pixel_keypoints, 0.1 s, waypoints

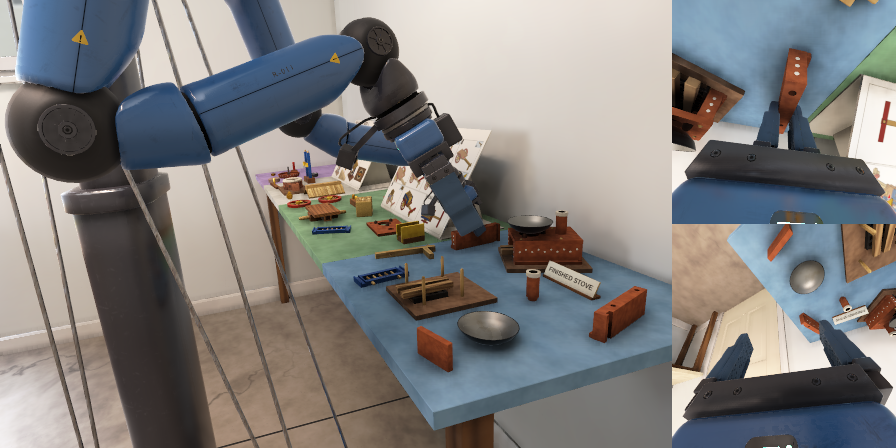R 155 -17 561, 54 82 19, 7 -27 96, 94. L 341 10 1079, 55 75 38, -33 -23 92, 17. Base. Camera 376, -9 -96 -27

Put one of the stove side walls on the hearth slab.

R572356499 L616438496634494493641498500 B500500500
